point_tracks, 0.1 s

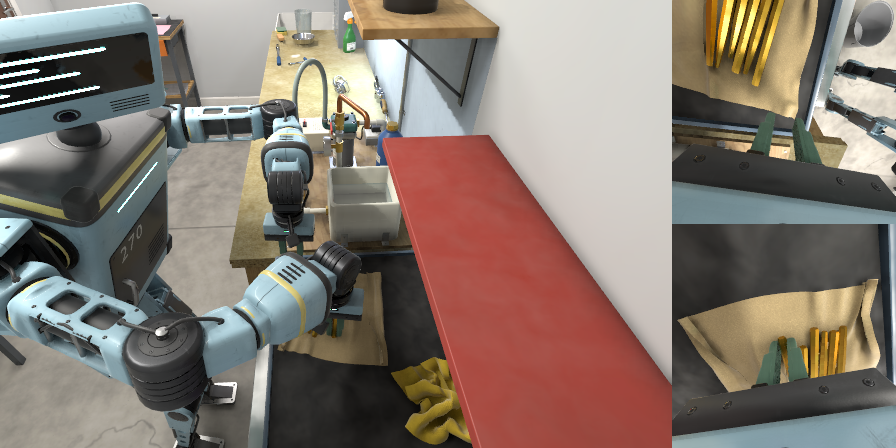R -3 229 838, -2 74 67, -99 -8 7, 11. L -106 79 943, -1 75 66, -100 -3 2, 26. Base. Camera 746, 0 -74 -67
0: (334.4, 294.1, 0.757)
1: (340.5, 329.0, 0.837)
2: (326.5, 327.5, 0.839)
10: (287.9, 218.3, 0.863)
11: (282.1, 255.2, 0.943)
12: (300.9, 255.7, 0.942)
base: (0.000, 0.000, 0.000)

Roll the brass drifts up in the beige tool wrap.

0: (334.4, 294.1, 0.757)
1: (338.1, 328.6, 0.837)
2: (328.9, 327.7, 0.838)
